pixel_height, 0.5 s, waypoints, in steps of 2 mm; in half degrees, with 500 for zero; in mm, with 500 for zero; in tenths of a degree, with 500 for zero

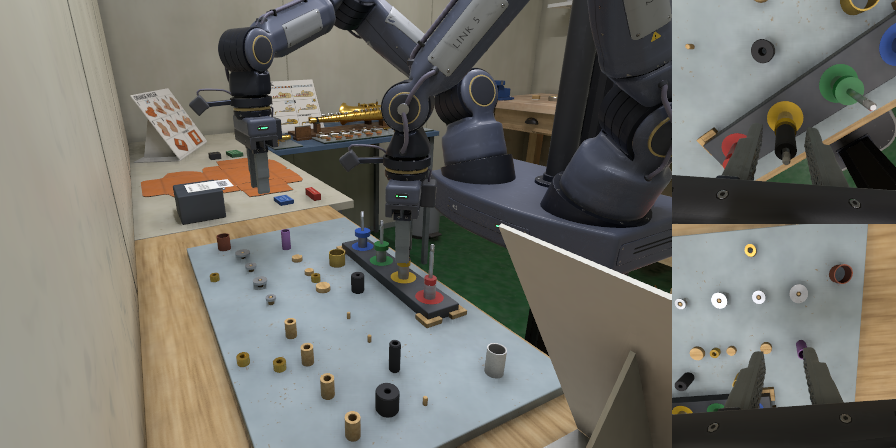R -145 207 732, 0 100 0, -43 0 90, 35. L 100 288 610, 0 100 0, 25 0 97, 39. Base. Camera 1174, -1 37 93, 100 3 0

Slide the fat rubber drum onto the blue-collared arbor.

R259182484 L404216471500482500500 B500500500
